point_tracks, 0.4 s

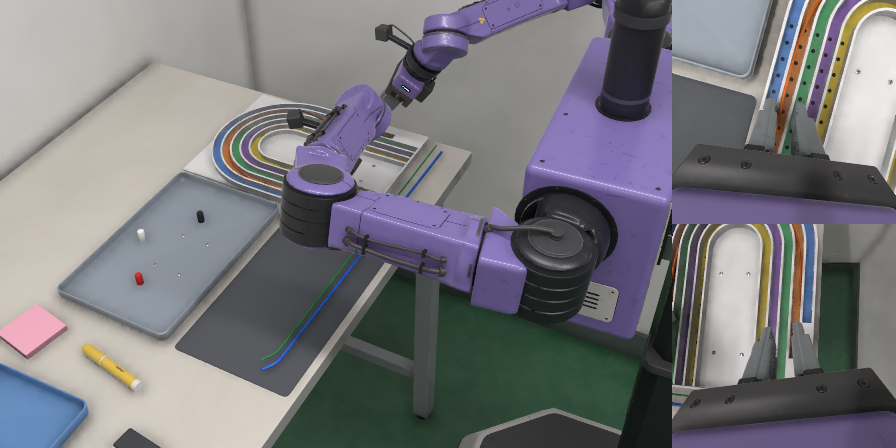R 81 -213 1648, -51 51 69, 29 -65 70, 22. L -46 -64 1552, -42 53 74, 39 -63 67, 22. Base. Camera 1816, -4 -74 -67
0: (415.2, 68.6, 1.566)
1: (375.5, 115.6, 1.633)
2: (381.2, 103.0, 1.663)
10: (337.7, 146.1, 1.463)
11: (314.0, 179.5, 1.566)
12: (304.2, 193.6, 1.538)
base: (0.000, 0.000, 0.000)

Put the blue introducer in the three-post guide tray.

0: (420.9, 71.9, 1.562)
1: (381.1, 125.1, 1.614)
2: (383.3, 107.9, 1.656)
10: (333.5, 143.5, 1.424)
11: (317.3, 171.2, 1.537)
12: (298.6, 187.9, 1.506)
